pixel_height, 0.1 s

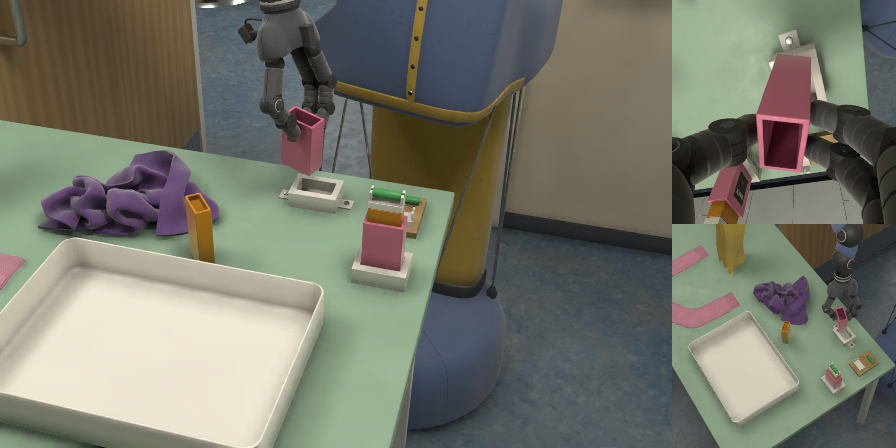R -38 654 1149, 18 97 -19, 58 5 81, 29, tips 0 -26 176, 15 26 178, -15 25 178. Camera 803, 1 60 80, 100 -2 0

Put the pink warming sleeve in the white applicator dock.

R313126140495472495485t500513495i500489497m500489497
